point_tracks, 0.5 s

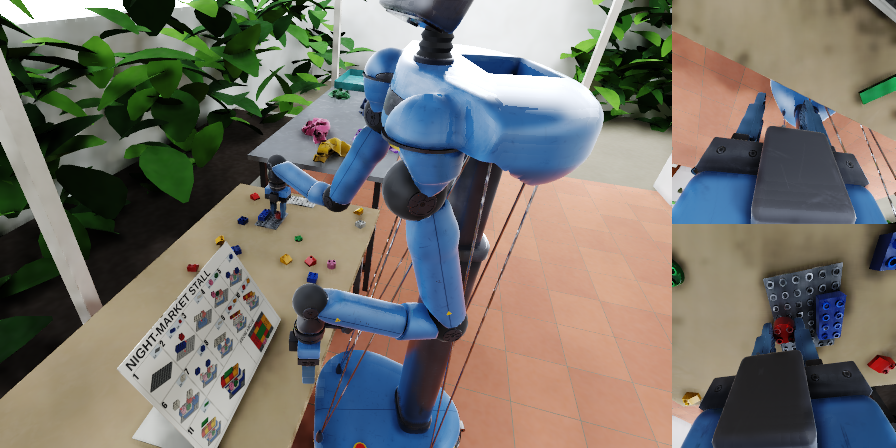R -239 -44 1605, -5 83 55, -95 -20 22, 30. L -66 350 939, -5 84 55, -1 -55 84, 50. Base. Camera 898, 5 -83 -55
0: (276.7, 186.9, 1.539)
1: (283.2, 213.6, 1.600)
2: (272.1, 211.3, 1.611)
10: (308.6, 333.4, 0.873)
11: (308.7, 354.9, 0.968)
12: (307.4, 379.6, 0.909)
base: (0.000, 0.000, 0.000)

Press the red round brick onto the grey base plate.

0: (276.7, 191.2, 1.550)
1: (279.9, 216.9, 1.614)
2: (275.4, 215.9, 1.618)
10: (308.5, 333.4, 0.873)
11: (308.6, 354.9, 0.968)
12: (307.3, 379.6, 0.910)
